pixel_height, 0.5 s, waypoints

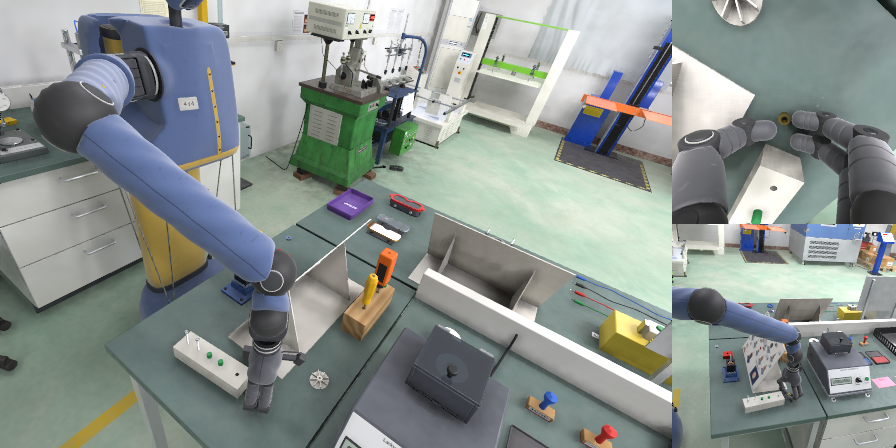R -48 819 460, -1 100 1, -9 1 -100, 16, tips 0 -20 158, 15 18 160, -15 19 160. Base. Camera 826, 9 57 82, 99 -15 0

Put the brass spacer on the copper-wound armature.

R264390002500500500501t500500500i500500500m500500500 B500500499
